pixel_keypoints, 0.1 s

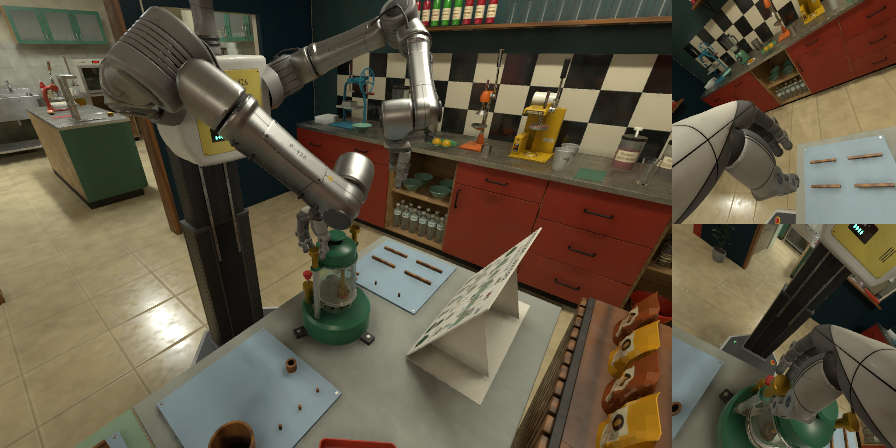R -50 61 748, 2 87 49, -66 -35 66, 32, tips 15 27 135, 26 74 135, 6 75 136, -11 43 71. L 193 -131 954, 1 87 49, -29 47 -83, 33, tips 14 -26 134, 25 -75 136, 7 -75 135, -11 -44 72. Base. Camera 700, 0 -88 -48

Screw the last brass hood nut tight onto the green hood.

R476468502487540514470534489t501500500m500500500r500500500 L567375501562438504564430497t500500500i500500500m500501500r500500500 B500500500
